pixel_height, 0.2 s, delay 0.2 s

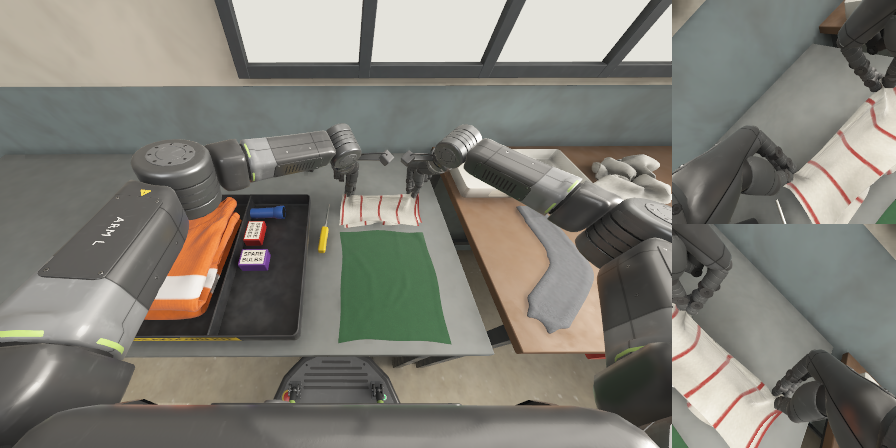R 235 497 495, 2 99 -15, -17 15 97, 0, tips 13 38 125, 24 49 125, 6 51 126, -10 43 56, -22 42 51. L 41 496 497, -2 99 -15, -17 -15 -97, 0, tips 14 -42 125, 24 -47 125, 6 -50 125, -10 -43 56, -22 -41 51. Base. Head 0 50. Camera 561, 0 80 60, 100 0 0

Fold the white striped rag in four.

R407193031495500499500t507538480i494482491m498481489r500500500l500500500 L348192031495500501501t505464481i493515492m498516490r500500500l500500500 B500500500
